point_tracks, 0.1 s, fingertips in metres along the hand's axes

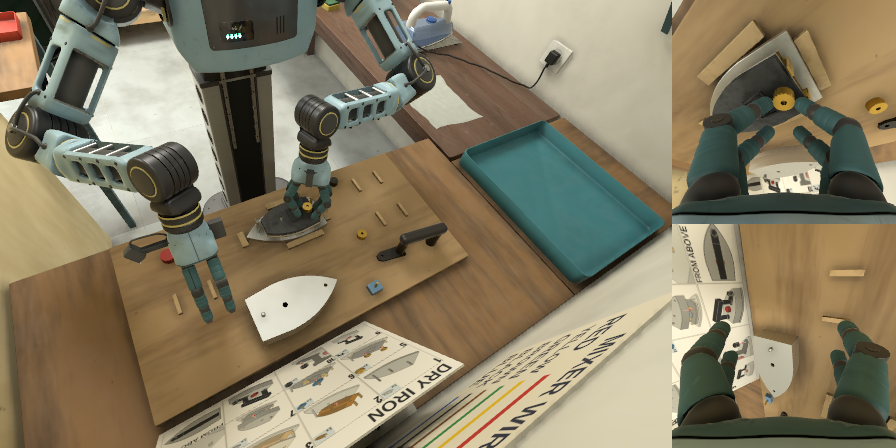R -222 110 583, 7 83 56, -51 -45 73, 112, tips 19 -64 131, 19 64 131, -19 64 131, -19 -64 131. L -67 -37 773, -14 76 64, 99 14 6, 21, tips 19 19 131, 19 -19 131, -19 -19 131, -19 19 131. Base. Camera 1507, 13 -54 -83
0: (186.6, 229.9, 0.516)
1: (218.1, 309.7, 0.534)
2: (200.8, 265.2, 0.631)
3 thumb: (0.019, -0.064, 0.131)
4 index: (0.019, 0.064, 0.131)
5 middle: (-0.019, 0.064, 0.131)
6 ring: (-0.019, -0.064, 0.131)
10: (311.2, 162.2, 0.697)
11: (315.0, 208.4, 0.775)
12: (297.3, 205.9, 0.772)
13 thumb: (0.019, 0.019, 0.131)
14 index: (0.019, -0.019, 0.131)
15 middle: (-0.019, -0.019, 0.131)
16 ring: (-0.019, 0.019, 0.131)
base: (0.000, 0.000, 0.000)

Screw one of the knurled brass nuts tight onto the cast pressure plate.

0: (186.5, 230.0, 0.516)
1: (218.0, 309.7, 0.535)
2: (200.7, 265.3, 0.631)
10: (309.5, 163.3, 0.699)
11: (314.4, 208.4, 0.779)
12: (299.2, 208.1, 0.774)
13 thumb: (0.019, 0.017, 0.130)
14 index: (0.019, -0.015, 0.130)
15 middle: (-0.019, -0.016, 0.130)
16 ring: (-0.019, 0.015, 0.130)
